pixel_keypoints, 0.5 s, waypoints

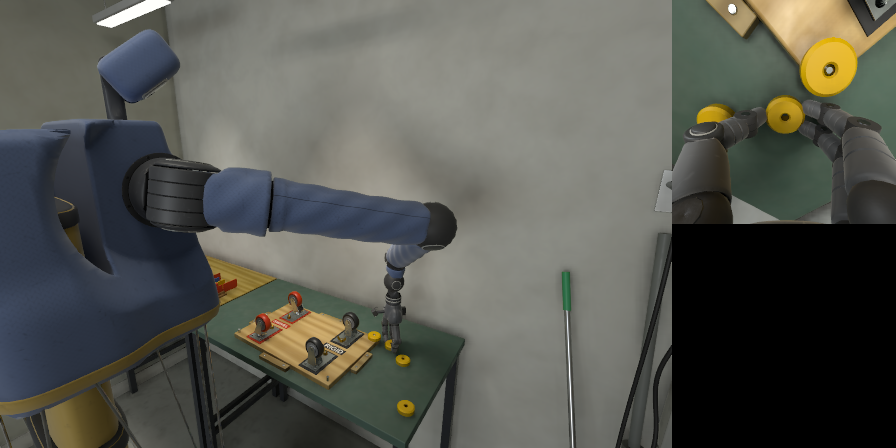R 222 471 1338, 1 97 26, -10 -25 96, 42, tips 0 -33 176, 15 32 178, -15 31 178. Base. Camera 826, -1 -97 -26

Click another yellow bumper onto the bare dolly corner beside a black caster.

R552615476555661486551650475t500531488i500476493m500477493 B500500500
